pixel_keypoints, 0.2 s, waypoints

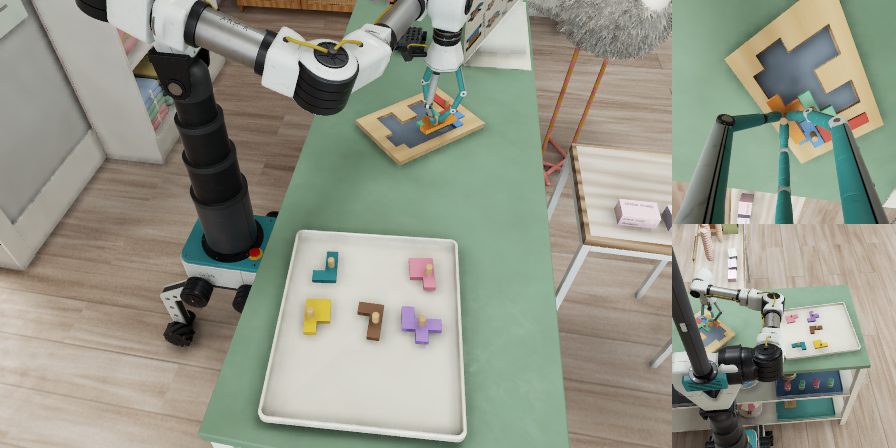R 240 -256 1253, 3 66 75, 51 -65 56, 7, tips 0 -10 198, 8 5 199, -9 5 198. Base. Camera 1660, -3 -66 -75

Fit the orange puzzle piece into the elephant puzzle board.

R604281507596349508599342505t500513495i484489493m515490493 B500500500
